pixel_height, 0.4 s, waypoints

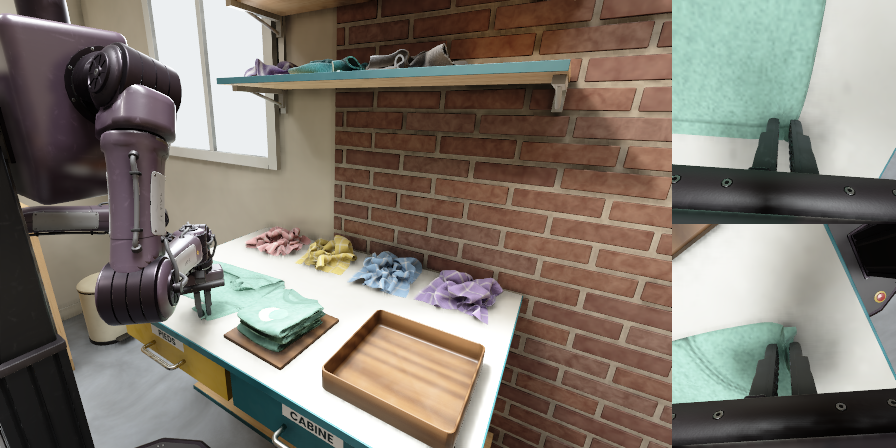R -344 515 788, 0 100 0, -87 0 -48, 10. L -522 516 951, 0 100 1, -45 1 -89, 10. Base. Camera 530, 0 32 95, 100 -1 0

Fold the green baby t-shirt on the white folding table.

R206311011499500500497 L166280012499499499490 B500500500
